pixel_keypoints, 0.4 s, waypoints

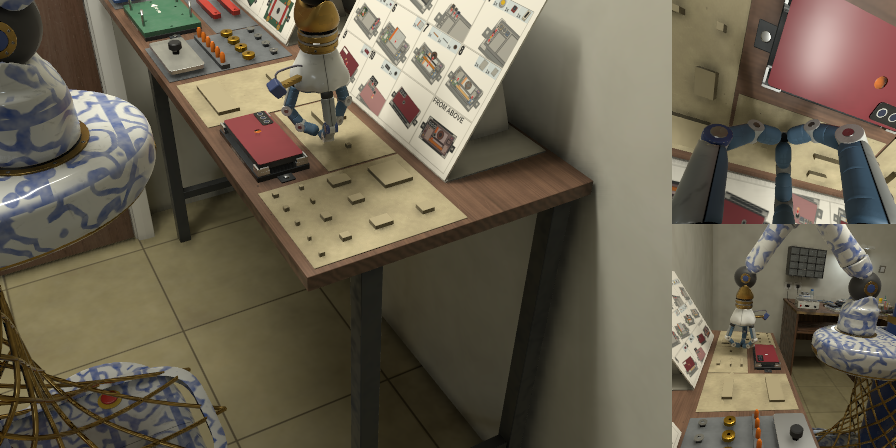R -22 -142 1208, 3 81 59, -29 -56 78, 9, tips 0 -12 132, 11 6 132, -11 6 132. Base. Camera 1436, -2 -80 -60

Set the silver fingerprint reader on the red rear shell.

R434247502442356505439348499t500503498i496498497m505498496 B500500500
